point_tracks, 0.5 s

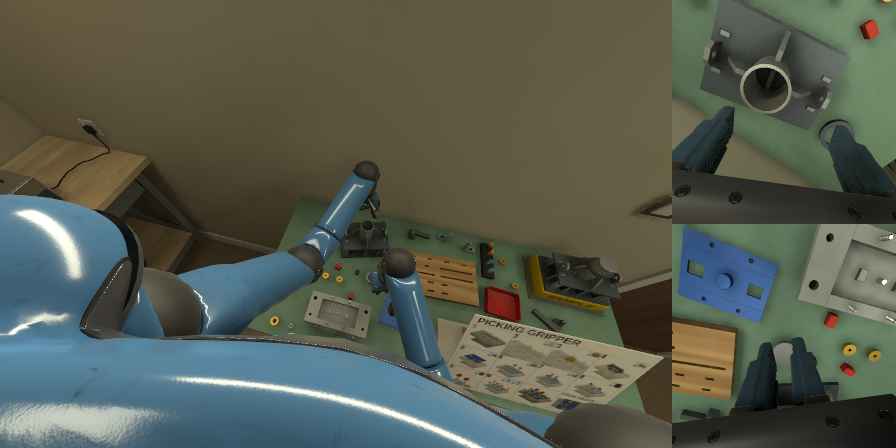R 142 203 746, -1 50 87, -98 15 -9, 18. L 89 -30 884, 0 52 85, -97 21 -13, 94. Base. Camera 902, 0 -53 -85
0: (388.3, 276.2, 0.642)
1: (386.6, 286.8, 0.748)
2: (374.7, 289.0, 0.744)
10: (362.0, 194.8, 0.781)
11: (344.1, 218.2, 0.876)
12: (373.6, 211.9, 0.891)
base: (0.000, 0.000, 0.000)

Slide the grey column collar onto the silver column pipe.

0: (388.1, 275.9, 0.642)
1: (386.4, 286.7, 0.748)
2: (374.6, 288.9, 0.744)
10: (328.2, 195.2, 0.854)
11: (315.7, 218.2, 0.946)
12: (342.3, 209.3, 0.967)
